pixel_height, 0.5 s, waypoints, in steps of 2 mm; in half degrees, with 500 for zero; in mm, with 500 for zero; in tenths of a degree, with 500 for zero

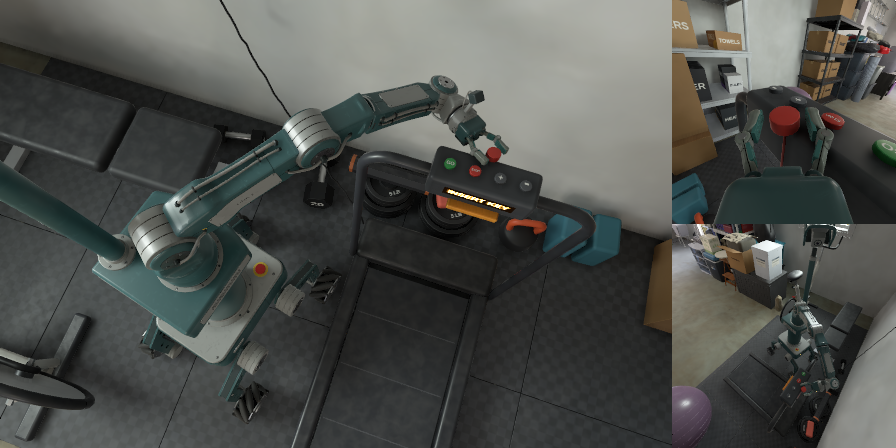R 340 990 485, 53 -12 -84, -85 -15 -51, 46. Base. Camera 2000, -1 95 31, 100 1 0

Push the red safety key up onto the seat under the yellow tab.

R493154505500500500477 B500500500
